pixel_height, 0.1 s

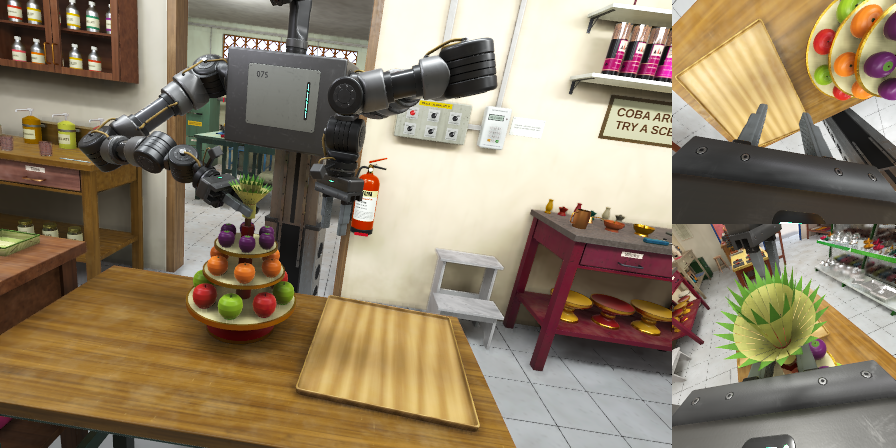R -174 260 897, 88 38 -30, -33 0 -95, 25. L 28 259 842, 0 100 0, -66 0 75, 46. Base. Camera 578, 4 29 96, 99 -13 0

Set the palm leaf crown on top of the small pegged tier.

R249212311500500500499 L332225319 B500500500
